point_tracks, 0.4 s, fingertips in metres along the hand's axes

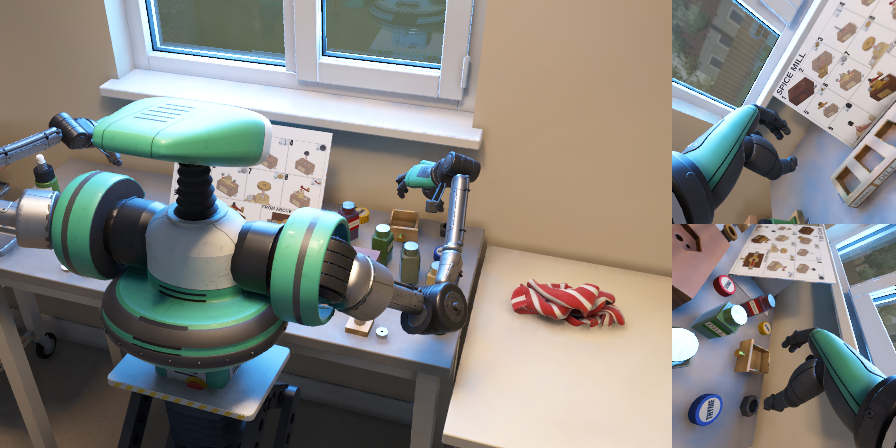R 208 -59 1694, 18 47 86, -83 -40 39, 86, tips 15 -4 125, 24 97 125, 6 98 125, -10 41 66, -22 39 60. L -507 -168 1687, -6 49 87, -55 71 -44, 36, tips 15 -22 124, 24 -72 126, 6 -72 125, -10 -40 66, -21 -39 60. Base. Camera 1064, 0 -83 -57
0: (416.8, 172.4, 1.590)
1: (440.2, 207.4, 1.673)
2: (401.7, 190.6, 1.714)
3 thumb: (0.015, -0.004, 0.125)
4 index: (0.024, 0.097, 0.125)
5 middle: (0.006, 0.098, 0.125)
6 ring: (-0.010, 0.041, 0.066)
7 little: (-0.022, 0.039, 0.060)
10: (114.3, 123.1, 1.583)
11: (117.0, 161.2, 1.675)
12: (132.7, 145.9, 1.699)
13 thumb: (0.015, -0.022, 0.124)
14 index: (0.024, -0.072, 0.126)
15 middle: (0.006, -0.072, 0.125)
16 ring: (-0.010, -0.040, 0.066)
17 little: (-0.021, -0.039, 0.060)
base: (0.000, 0.000, 0.000)

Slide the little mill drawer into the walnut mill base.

0: (402.9, 181.6, 1.687)
1: (424.1, 208.3, 1.783)
2: (383.2, 203.1, 1.802)
7 little: (-0.021, 0.039, 0.059)
10: (114.2, 123.1, 1.583)
11: (116.9, 161.2, 1.675)
12: (132.7, 145.9, 1.699)
17 little: (-0.021, -0.039, 0.059)
